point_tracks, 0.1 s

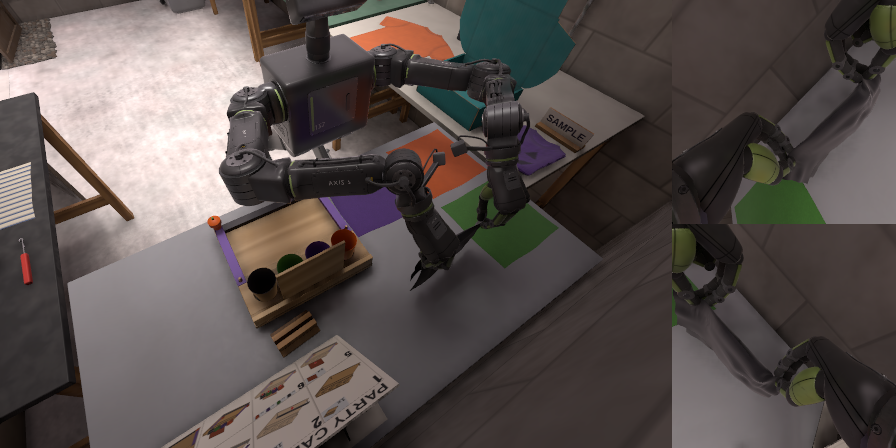R 198 70 644, -2 56 83, 73 57 -37, 0, tips 17 44 122, 24 57 124, 6 56 124, -10 43 56, -22 42 51. L 346 -9 700, -1 56 83, -33 -78 53, 0, tips 18 -38 123, 23 -56 124, 8 -47 126, -10 -43 56, -22 -41 51. Base. Camera 725, 1 -56 -83
0: (445.7, 224.8, 0.545)
1: (423.7, 253.1, 0.648)
2: (431.7, 258.8, 0.640)
3: (0.017, 0.044, 0.122)
4: (0.024, 0.057, 0.124)
5: (0.006, 0.056, 0.124)
6: (-0.010, 0.043, 0.056)
7: (-0.022, 0.042, 0.051)
10: (509.5, 184.6, 0.601)
11: (481.6, 215.7, 0.705)
12: (486.6, 222.4, 0.695)
13: (0.018, -0.038, 0.123)
14: (0.023, -0.056, 0.124)
15: (0.008, -0.047, 0.126)
16: (-0.010, -0.043, 0.056)
17: (-0.022, -0.041, 0.051)
base: (0.000, 0.000, 0.000)

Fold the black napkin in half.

0: (443.5, 225.5, 0.551)
1: (422.2, 253.6, 0.654)
2: (430.3, 259.4, 0.646)
3: (0.016, 0.050, 0.120)
4: (0.022, 0.053, 0.123)
5: (0.006, 0.053, 0.123)
7: (-0.021, 0.041, 0.051)
10: (507.2, 185.7, 0.606)
11: (479.9, 216.4, 0.711)
12: (484.9, 223.1, 0.700)
13: (0.017, -0.047, 0.120)
14: (0.022, -0.055, 0.123)
15: (0.006, -0.040, 0.122)
16: (-0.010, -0.042, 0.056)
17: (-0.021, -0.041, 0.051)
